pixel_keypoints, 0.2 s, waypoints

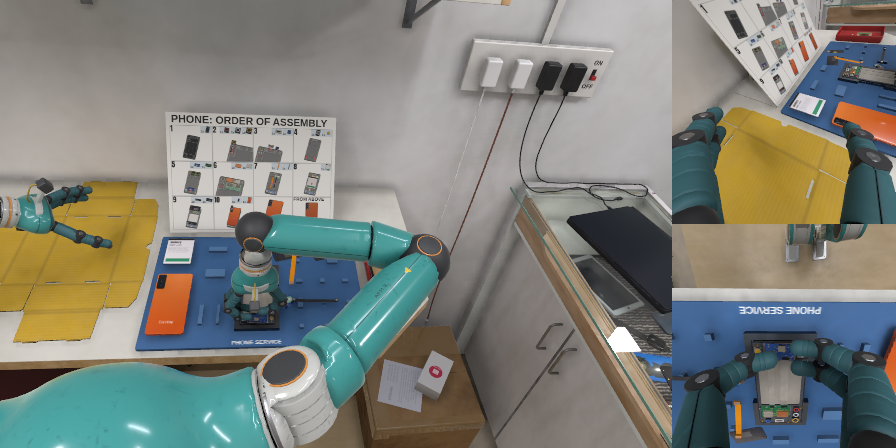R -169 190 979, -12 75 65, -98 2 -20, 12, tips 0 -15 130, 12 14 130, -12 14 130. L -514 -13 994, 60 5 80, 54 71 -45, 126, tips 0 75 145, 12 -74 147, -12 -74 147. Base. Camera 849, 11 -75 -65

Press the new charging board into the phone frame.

R419579504427636505410637503t500500500i500501500m500499500 L195483500t500500500 B500500500
